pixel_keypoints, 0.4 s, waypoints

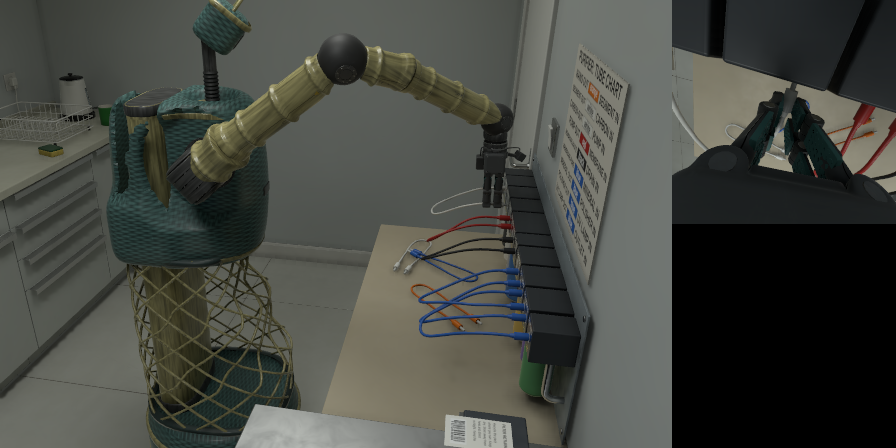R 441 -67 1704, 5 92 40, -20 40 -89, 13. Base. Camera 1688, 0 -91 -41

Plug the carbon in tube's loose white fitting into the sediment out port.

R665403498663462494663466501 B500500500
